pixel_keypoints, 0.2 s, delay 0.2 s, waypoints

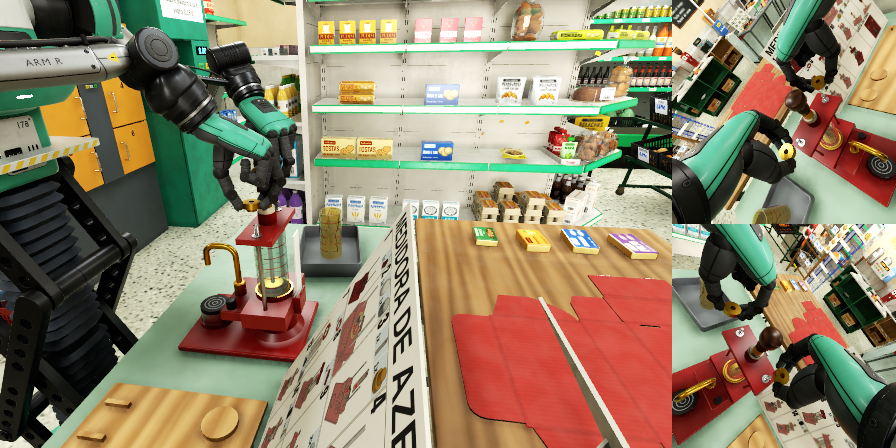R -129 -35 563, 0 91 41, 93 -15 33, 20, tips 15 30 123, 23 64 125, 6 65 125, -10 43 56, -22 42 51. L -122 -92 691, 1 91 41, -77 -26 59, 19, tips 15 -29 124, 24 -64 126, 6 -63 125, -10 -43 56, -22 -42 51. Camera 1255, -1 -91 -41

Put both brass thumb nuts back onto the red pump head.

R410340508410464512427460503t501511497i499495499m500494498r500500500l501498501 L431325459433427456442431468t502487496i499508498m500505498r500500500l501501501
